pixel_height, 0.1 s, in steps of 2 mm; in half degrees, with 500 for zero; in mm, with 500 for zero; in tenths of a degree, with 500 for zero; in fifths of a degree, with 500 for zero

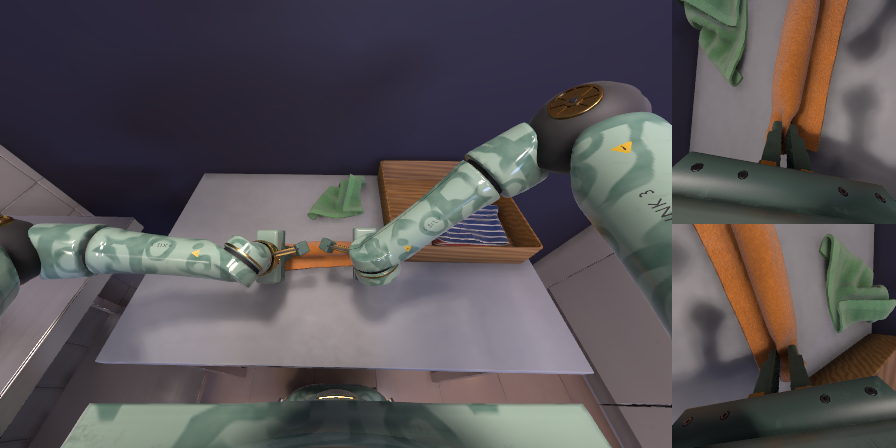R 59 506 306, -3 82 57, 0 -57 82, 13. L -126 507 301, 17 81 56, 0 57 -82, 9. Base. Head 0 52. Camera 1338, 0 79 62, 100 0 0

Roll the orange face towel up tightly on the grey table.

R358251415497500500498 L287252415497500500503 B500500500 E501500
